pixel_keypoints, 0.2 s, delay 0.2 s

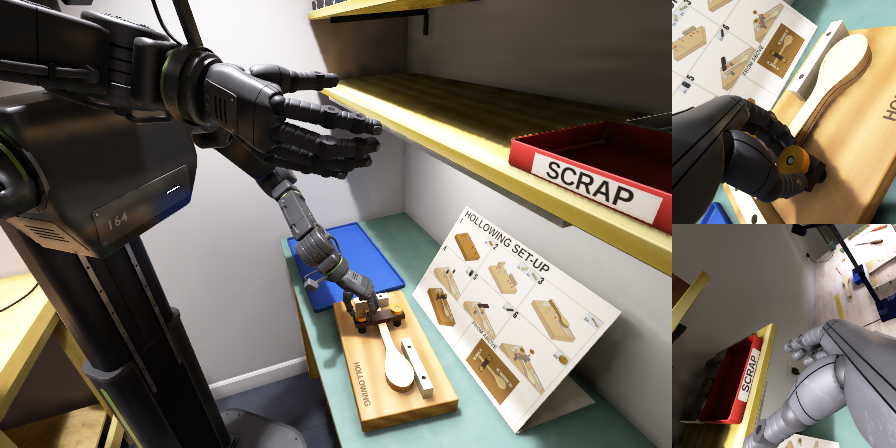R 9 -103 297, 93 -10 35, 32 69 -65, 81, tips 13 -10 103, 18 89 104, 3 90 105, -11 90 102, -24 88 86. L 60 216 830, 9 87 49, -97 -4 25, 25, tips 13 -21 105, 20 -58 106, 5 -58 106, -8 -34 55, -18 -33 50. Base. Camera 703, -8 -87 -49

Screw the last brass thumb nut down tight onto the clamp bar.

R360316501491284500530365500 L521572500519629501529634500t502477492i498514496m500512495r500500497l500500499 B500500500
